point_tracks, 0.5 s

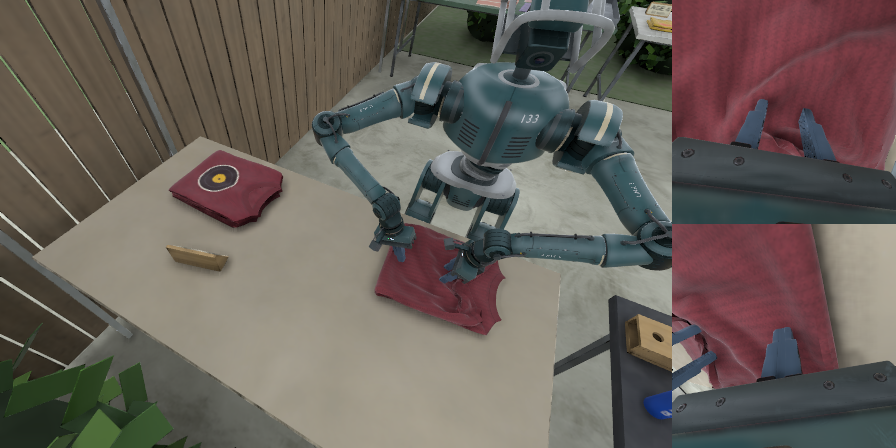R 205 104 990, 32 73 61, -82 -11 56, 0. L 332 147 946, -31 47 83, 47 -68 56, 39. Base. Camera 1661, 2 -64 -77
0: (392.2, 228.8, 0.917)
1: (403.3, 256.7, 0.984)
2: (397.3, 255.7, 0.995)
10: (472.4, 256.7, 0.847)
11: (448.3, 264.7, 0.962)
12: (443.0, 279.7, 0.929)
base: (0.000, 0.000, 0.000)

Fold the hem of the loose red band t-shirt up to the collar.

0: (391.4, 231.6, 0.927)
1: (402.4, 259.1, 0.994)
2: (396.5, 258.0, 1.005)
10: (472.3, 256.7, 0.847)
11: (448.3, 264.6, 0.963)
12: (442.9, 279.8, 0.929)
